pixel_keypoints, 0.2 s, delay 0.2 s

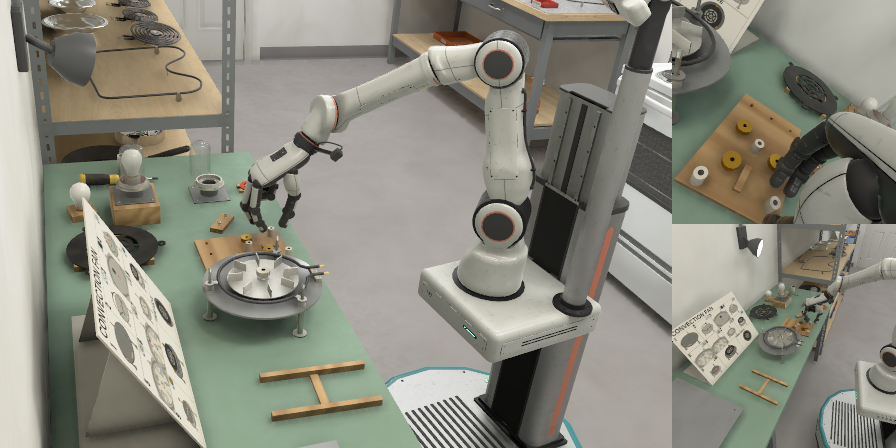R -152 -6 1792, -7 88 47, -95 9 -30, 29, tips 21 41 176, 33 91 178, 9 92 178, -14 57 94, -30 55 84. Base. Camera 919, 8 -87 -48

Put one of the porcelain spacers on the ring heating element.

R436435504447501504424504503t500500501i500501500m500501500r500500500l501500500 B500500500
